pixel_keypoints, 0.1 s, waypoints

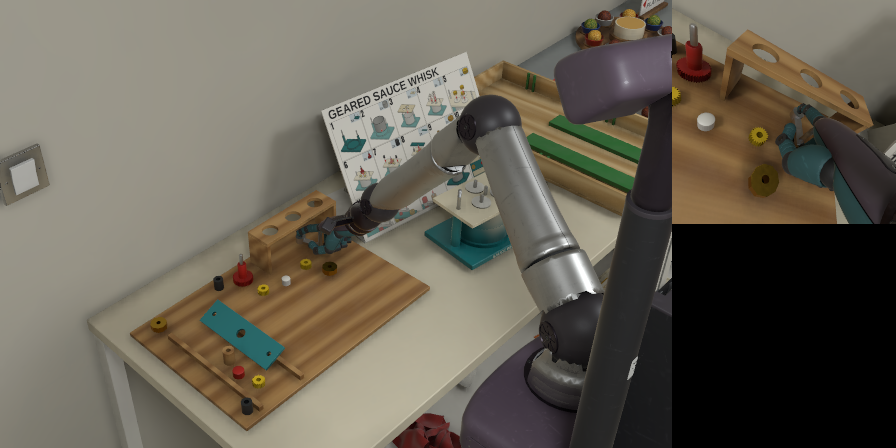R -14 82 1906, -9 84 54, -60 -48 64, 0, tips 38 83 86, 27 144 96, 6 40 64, -10 38 59, -21 37 54. Base. Camera 1248, -1 -79 -62

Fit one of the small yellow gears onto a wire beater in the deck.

R498483501496560499491553499t500500500i500498503m500500501r500500500l500500500 B500500500
